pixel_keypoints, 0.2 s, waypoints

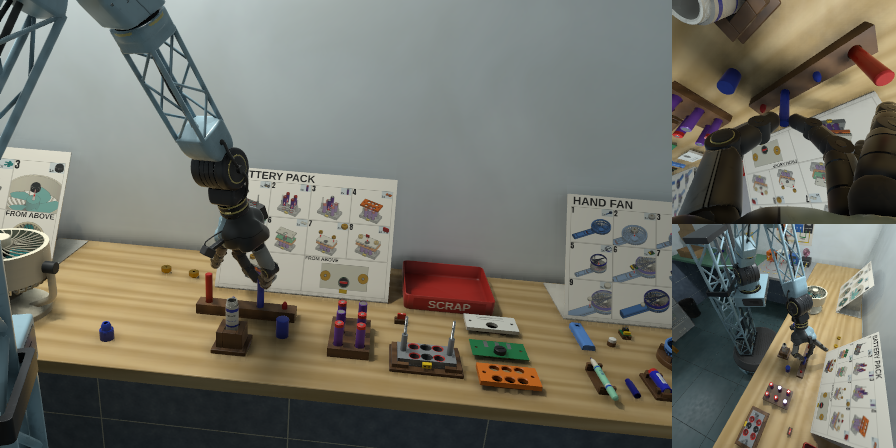R -166 114 1251, 19 80 57, -71 -29 64, 10, tips 0 -18 176, 30 120 162, 0 16 178, -30 115 165. Camera 654, 6 -93 -35

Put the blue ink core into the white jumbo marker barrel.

R406500493425569496420563491t500510496i500492507m500485494r500495504
